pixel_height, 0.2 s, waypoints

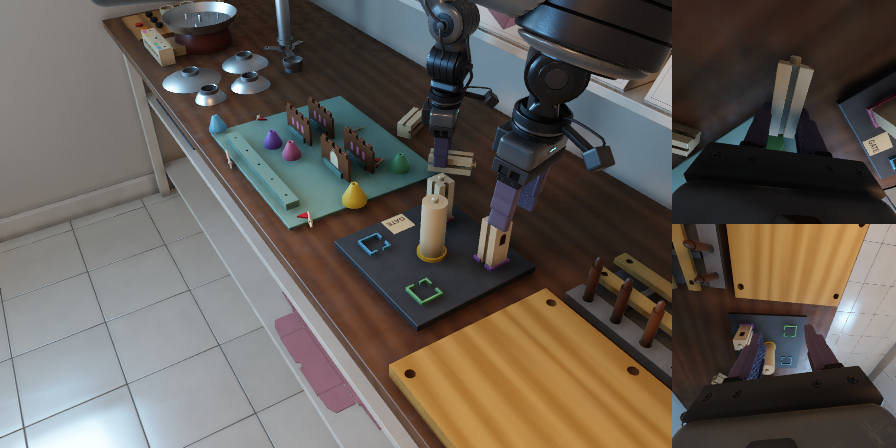R 220 503 666, -10 99 3, -69 -5 -72, 56. L 197 691 1112, 0 100 0, -28 0 -96, 35. Base. Camera 748, -2 61 79, 100 4 0

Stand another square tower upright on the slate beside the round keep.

R482178256504490506500 L425144067500499500494 B499500500
